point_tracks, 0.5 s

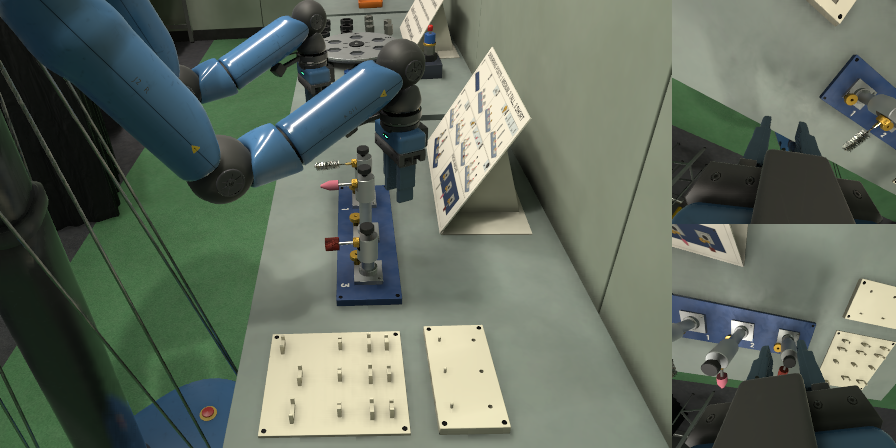R 111 -63 981, 5 82 58, 36 52 -77, 36. L -46 -258 1320, 5 82 57, 36 51 -78, 36. Base. Camera 707, -5 -82 -57
0: (398.7, 125.0, 0.912)
1: (390.6, 180.0, 1.003)
2: (405.1, 195.0, 0.959)
10: (311.9, 64.8, 1.251)
11: (319.9, 118.8, 1.298)
12: (311.9, 110.2, 1.341)
base: (0.000, 0.000, 0.000)

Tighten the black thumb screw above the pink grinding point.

done
